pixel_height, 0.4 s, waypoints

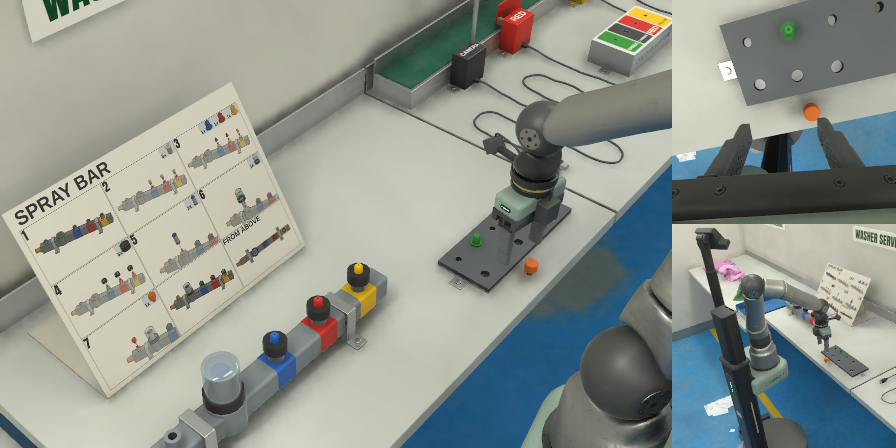R 289 966 1033, -1 100 -1, 76 1 65, 67. Base. Camera 1047, 0 67 75, 100 0 0

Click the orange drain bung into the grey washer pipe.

R534246059500484499500 B500500500
